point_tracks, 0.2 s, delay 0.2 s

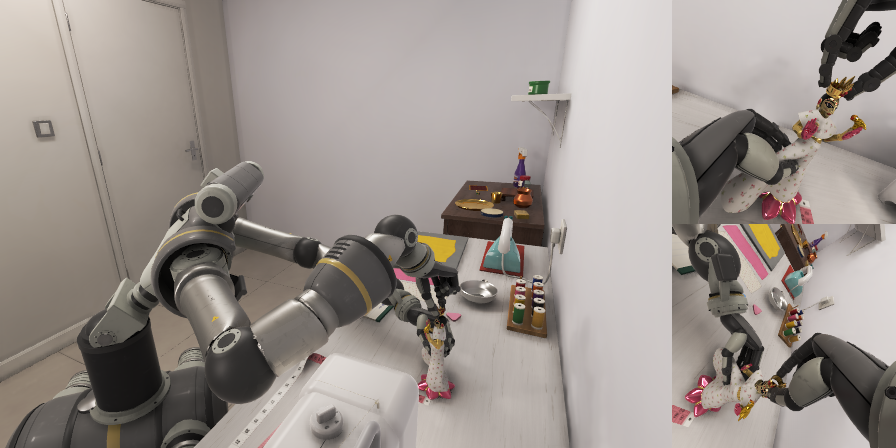R 203 165 711, 28 96 10, 64 -26 72, 8, tips 13 23 104, 13 50 106, 5 37 60, -8 34 53, -18 33 48. L 209 260 750, -10 63 -77, -98 9 20, 9, tips 13 -28 104, 18 -52 105, 3 -47 105, -10 -44 102, -23 -46 92. Camera 567, -3 -95 -32
0: (423.2, 249.1, 0.699)
1: (435.6, 310.4, 0.701)
2: (441.8, 304.2, 0.721)
3: (0.013, 0.023, 0.104)
4: (0.013, 0.050, 0.106)
5: (0.005, 0.037, 0.060)
6: (-0.008, 0.034, 0.053)
7: (-0.018, 0.033, 0.048)
10: (430.2, 302.6, 0.843)
11: (428.9, 349.0, 0.753)
12: (443.3, 348.8, 0.747)
13: (0.013, -0.028, 0.104)
14: (0.018, -0.052, 0.105)
15: (0.003, -0.047, 0.105)
16: (-0.010, -0.044, 0.102)
17: (-0.023, -0.046, 0.092)

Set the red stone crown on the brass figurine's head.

0: (423.4, 243.9, 0.695)
1: (436.7, 304.6, 0.700)
2: (441.2, 300.3, 0.714)
3: (0.014, 0.026, 0.104)
4: (0.014, 0.050, 0.105)
7: (-0.018, 0.033, 0.049)
10: (430.3, 302.8, 0.842)
11: (419.0, 349.4, 0.757)
12: (453.7, 348.9, 0.743)
13: (0.013, -0.007, 0.105)
14: (0.018, -0.071, 0.105)
15: (0.003, -0.071, 0.105)
16: (-0.010, -0.070, 0.102)
17: (-0.023, -0.069, 0.093)
